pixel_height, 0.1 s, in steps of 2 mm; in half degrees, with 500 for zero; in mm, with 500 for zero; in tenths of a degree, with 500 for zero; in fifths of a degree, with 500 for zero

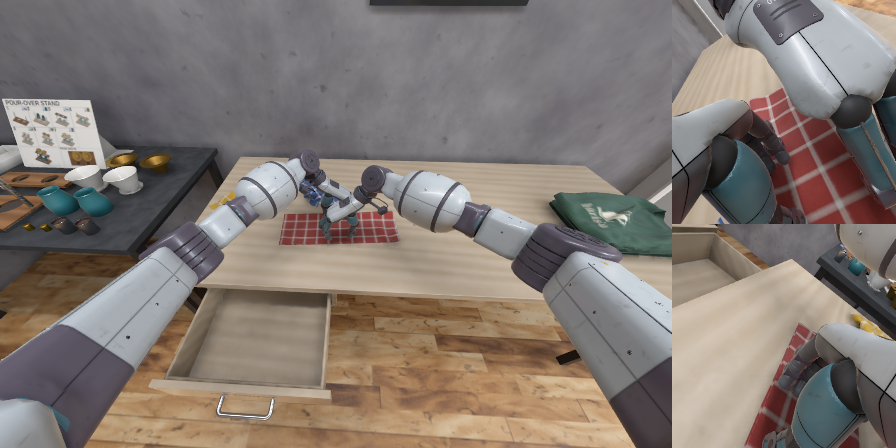R 13 618 549, -1 100 1, -100 -1 -6, 56, tips 21 20 153, 30 96 155, 6 96 155. L 8 620 653, 0 100 -2, -100 0 -5, 55, tips 22 -20 153, 30 -96 155, 6 -96 155. Base. Head 3 46. Camera 1449, 0 72 70, 100 0 0

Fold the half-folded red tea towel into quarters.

R339234410500500500499t500500500i500501500m500500500 L337216411500500500501i500500500m500499500 B500500500
